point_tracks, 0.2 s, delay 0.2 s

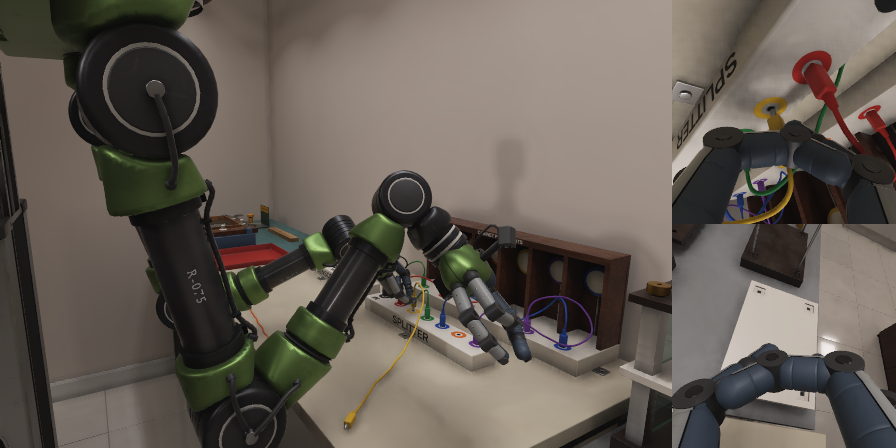R 211 145 525, 32 70 -63, -70 -27 -66, 0, tips 0 -11 146, 12 -22 97, -12 25 146. L 171 170 1041, 58 79 22, 37 -49 79, 0, tips 0 8 144, 12 21 97, -12 -12 143. Base. Camera 419, 0 -98 -19
0: (462.9, 267.9, 0.601)
1: (518.1, 346.7, 0.531)
2: (510.7, 345.2, 0.518)
3: (0.000, -0.011, 0.146)
4: (0.012, -0.022, 0.097)
5: (-0.012, 0.025, 0.146)
10: (379.7, 256.3, 1.015)
11: (409.2, 293.1, 1.049)
12: (407.2, 298.4, 1.033)
13: (0.000, 0.008, 0.144)
14: (0.012, 0.021, 0.097)
15: (-0.012, -0.012, 0.143)
base: (0.000, 0.000, 0.000)

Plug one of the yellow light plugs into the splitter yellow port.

0: (462.9, 267.9, 0.600)
1: (518.1, 346.8, 0.531)
2: (510.6, 345.2, 0.518)
10: (380.8, 263.6, 1.004)
11: (408.3, 298.8, 1.049)
12: (407.6, 304.4, 1.033)
13: (0.000, -0.007, 0.137)
14: (0.012, 0.022, 0.098)
15: (-0.012, 0.009, 0.132)
